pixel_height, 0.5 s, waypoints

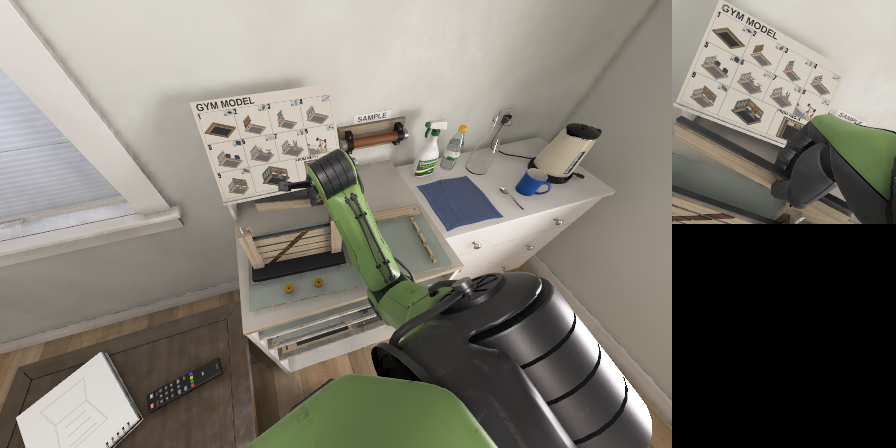R -58 464 448, -14 99 8, -9 -9 99, 8, tips 16 35 124, 24 58 125, 7 58 125, -10 43 56. Base. Head -33 52. Camera 742, 0 79 62, 100 0 0

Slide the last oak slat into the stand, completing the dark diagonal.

R298212238492487501492t502511496i499494498m500495498r500500500 B500500500
